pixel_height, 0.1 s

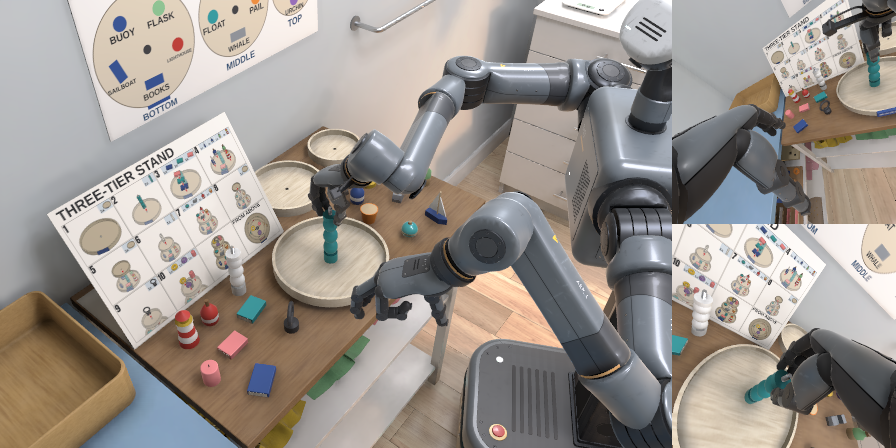R -13 818 918, 0 100 0, -64 1 77, 25, tips 16 25 123, 25 67 124, 6 66 124, -13 41 58. L 95 706 575, 0 100 0, 98 0 -21, 96, tips 17 13 122, 29 -106 123, 6 -107 125, -13 -40 67. Base. Camera 970, 0 68 74, 100 0 0

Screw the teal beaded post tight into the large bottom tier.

R328213152500500500503t501500500i500502500m500501500r500500500 L400311265t500500500r500500500 B500500500
